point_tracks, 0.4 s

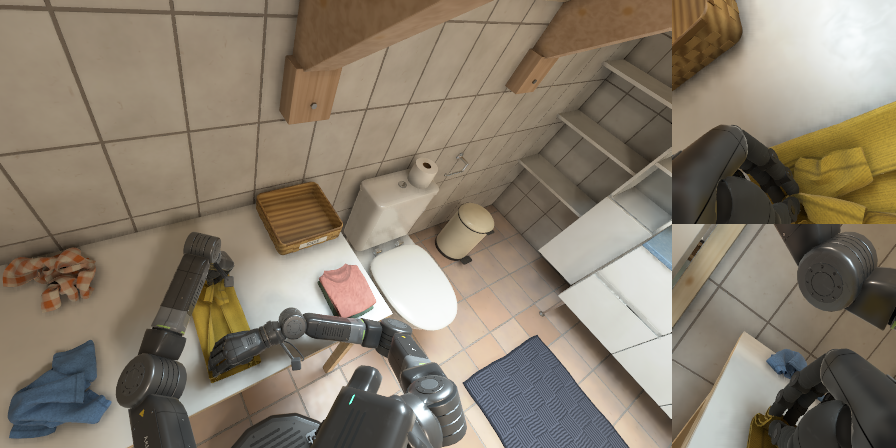R -305 383 869, -71 64 31, -54 -20 -82, 0, tips 15 42 123, 21 57 125, 4 56 125, -12 52 122, -28 54 110. L -374 171 1001, -56 65 52, -50 23 -83, 0, tips 16 -41 123, 21 -55 125, 4 -55 124, -13 -51 122, -27 -53 109. Base. Camera 994, 23 -60 -76
0: (247.1, 345.6, 0.832)
1: (221.6, 368.8, 0.877)
2: (215.3, 370.1, 0.861)
3: (0.015, 0.042, 0.123)
4: (0.021, 0.057, 0.125)
5: (0.004, 0.056, 0.125)
6: (-0.012, 0.052, 0.122)
7: (-0.028, 0.054, 0.110)
10: (226.5, 256.0, 0.939)
11: (208.3, 281.1, 0.993)
12: (213.7, 278.6, 1.009)
13: (0.016, -0.041, 0.123)
14: (0.021, -0.055, 0.125)
15: (0.004, -0.055, 0.124)
16: (-0.013, -0.051, 0.122)
17: (-0.027, -0.053, 0.109)
base: (0.000, 0.000, 0.000)

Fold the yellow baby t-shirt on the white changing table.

0: (247.5, 345.7, 0.834)
1: (221.7, 368.8, 0.878)
2: (215.4, 370.1, 0.862)
3: (0.016, 0.048, 0.121)
4: (0.021, 0.051, 0.123)
5: (0.004, 0.055, 0.124)
7: (-0.027, 0.055, 0.110)
10: (227.0, 256.1, 0.942)
11: (208.6, 281.0, 0.995)
12: (214.0, 278.5, 1.012)
13: (0.016, -0.047, 0.121)
14: (0.021, -0.050, 0.123)
15: (0.004, -0.054, 0.124)
17: (-0.028, -0.054, 0.109)
